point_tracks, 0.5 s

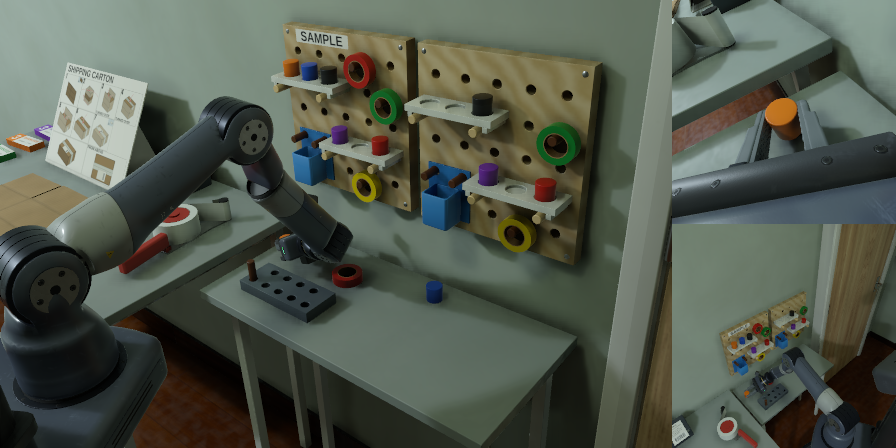R -109 41 1521, -45 3 89, 84 -32 43, 31. Camera 793, -8 -87 -48
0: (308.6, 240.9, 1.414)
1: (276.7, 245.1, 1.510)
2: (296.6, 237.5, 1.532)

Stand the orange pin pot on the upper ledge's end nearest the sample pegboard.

0: (312.4, 218.2, 1.332)
1: (291.4, 219.3, 1.442)
2: (300.1, 216.9, 1.448)
